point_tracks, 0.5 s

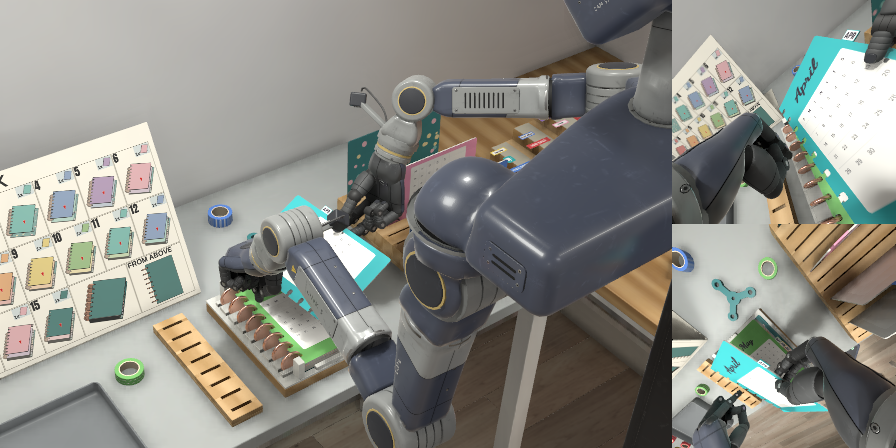R 8 6 1734, -66 72 -22, 28 51 81, 0, tips 15 41 124, 24 52 125, 5 52 125, -10 43 56, -22 41 51. L -120 112 1692, -3 78 62, 59 52 -62, 0, tips 21 -44 80, 17 -48 125, 6 -44 75, -10 -40 66, -22 -38 60. Base. Camera 2049, 3 -78 -62
0: (389.0, 173.0, 1.760)
1: (338.4, 223.4, 1.726)
2: (341.9, 229.8, 1.742)
3: (0.015, 0.041, 0.124)
4: (0.024, 0.052, 0.125)
5: (0.005, 0.052, 0.125)
6: (-0.010, 0.043, 0.056)
7: (-0.022, 0.041, 0.051)
10: (256.2, 235.3, 1.618)
11: (261.1, 299.1, 1.686)
12: (254.1, 291.9, 1.698)
13: (0.021, -0.044, 0.080)
14: (0.017, -0.048, 0.125)
15: (0.006, -0.044, 0.075)
16: (-0.010, -0.040, 0.066)
17: (-0.022, -0.038, 0.060)
base: (0.000, 0.000, 0.000)

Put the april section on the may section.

0: (391.4, 209.1, 1.776)
1: (333.0, 249.6, 1.740)
2: (336.1, 257.1, 1.755)
3: (0.016, 0.058, 0.117)
4: (0.021, 0.045, 0.121)
5: (0.005, 0.044, 0.120)
6: (-0.010, 0.042, 0.057)
10: (256.1, 235.3, 1.617)
11: (260.9, 299.1, 1.686)
12: (253.9, 291.9, 1.698)
14: (0.016, -0.049, 0.125)
16: (-0.010, -0.041, 0.066)
17: (-0.022, -0.039, 0.060)
